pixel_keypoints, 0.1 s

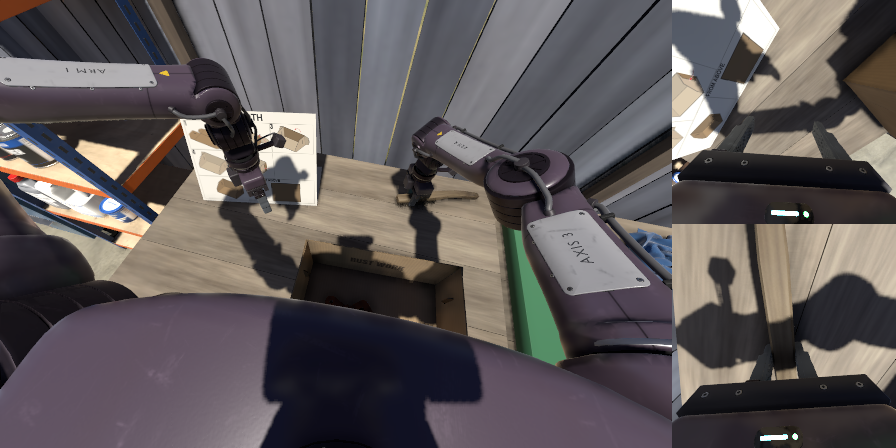R 266 -90 797, 0 50 87, 10 86 -49, 28. L -202 -76 606, 0 50 87, 46 77 -45, 84. Base. Camera 679, 0 -50 -87

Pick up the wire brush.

R584426499572458490574464508 L410408501431478500419437500 B500500500
